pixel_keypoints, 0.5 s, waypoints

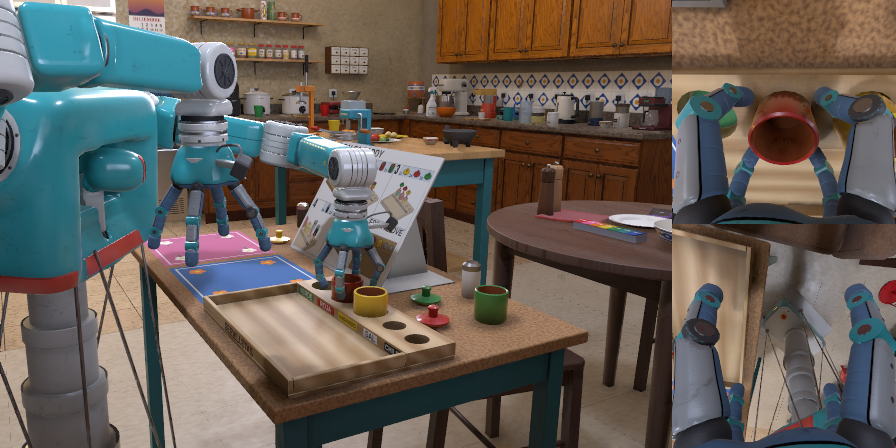R -164 23 810, 0 97 23, -100 -2 8, 126, tips 0 -73 123, 72 0 123, 0 72 123, -72 0 123. L 22 111 1137, -3 98 22, 96 9 -27, 74, tips 0 44 123, 43 0 123, 0 -44 123, -44 0 123. Base. Camera 1183, 1 -98 -21

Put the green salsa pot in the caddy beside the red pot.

Ri500500500m500500500r500500500 L508404492533507493479500491t500501500i501500500m500500500r499500500
